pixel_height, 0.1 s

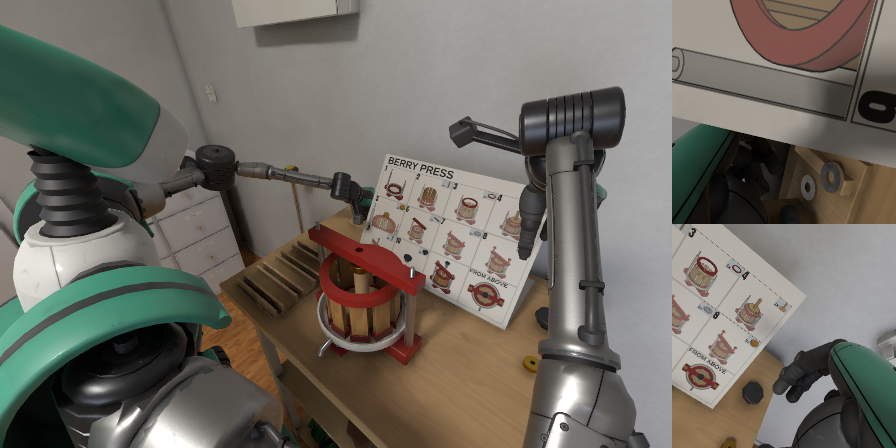R 259 288 359, 0 100 0, 70 0 71, 44, tips 15 17 125, 24 76 126, 6 77 126, -10 40 66, -21 39 60. L 58 549 878, -12 87 49, -96 3 -28, 16, tips 17 -25 106, 17 -69 108, 6 -43 75, -10 -40 66, -21 -39 60. Base. Camera 580, -5 54 84, 100 10 0

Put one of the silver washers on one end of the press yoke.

R532239292500500500501t500500500i500500500m500500500l500500500 L368215029500496500499t500500500i500500500m500500500r499500500l500500500 B500500500
